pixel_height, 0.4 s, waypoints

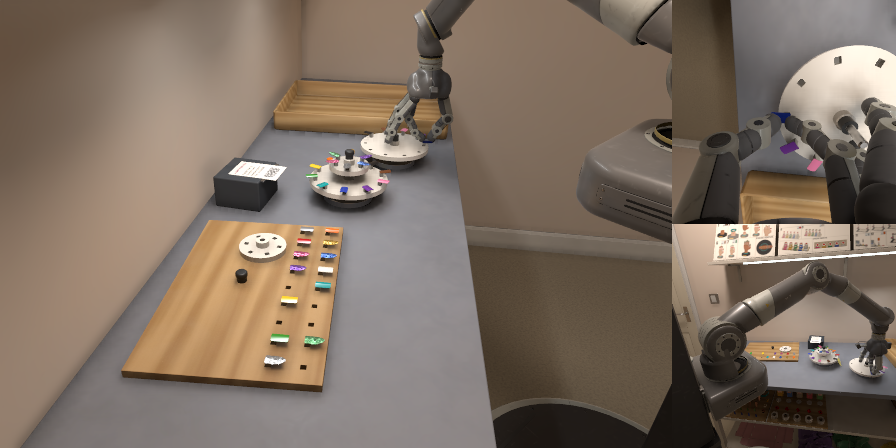R 251 495 1349, 5 100 0, -100 5 8, 3, tips 0 -16 176, 30 100 174, 0 11 178, -30 100 173. Base. Camera 580, 1 50 87, 100 -2 0

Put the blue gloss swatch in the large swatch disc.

R423130086500471500497t500504499i500500500m500493497r500501500 B500500500
